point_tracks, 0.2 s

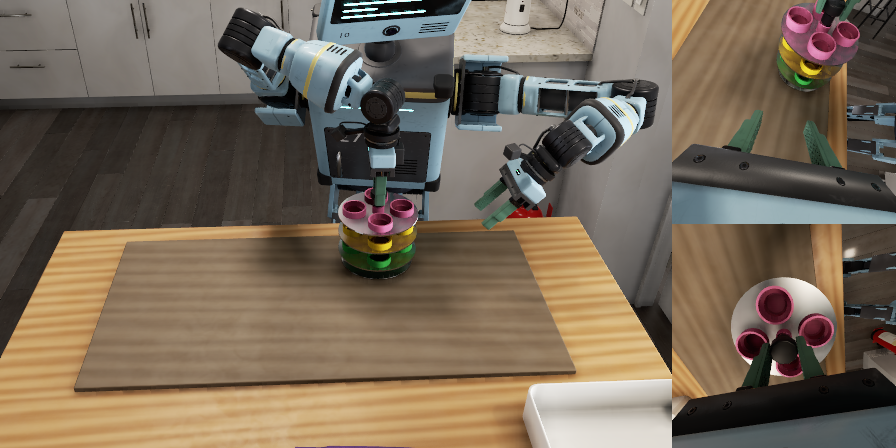R 89 -62 1388, 0 82 57, -3 -57 82, 34. L 306 -22 1372, -66 63 40, -5 -57 82, 58. Base. Camera 920, -1 -82 -57
0: (380.2, 141.5, 1.319)
1: (379.2, 200.2, 1.365)
2: (377.0, 186.3, 1.410)
10: (530.2, 173.4, 1.323)
11: (480.1, 201.6, 1.404)
12: (488.9, 223.1, 1.340)
base: (0.000, 0.000, 0.000)

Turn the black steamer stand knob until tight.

0: (379.7, 141.9, 1.318)
1: (378.8, 201.7, 1.361)
2: (376.4, 184.9, 1.413)
10: (530.1, 173.6, 1.323)
11: (480.0, 201.8, 1.404)
12: (488.8, 223.3, 1.340)
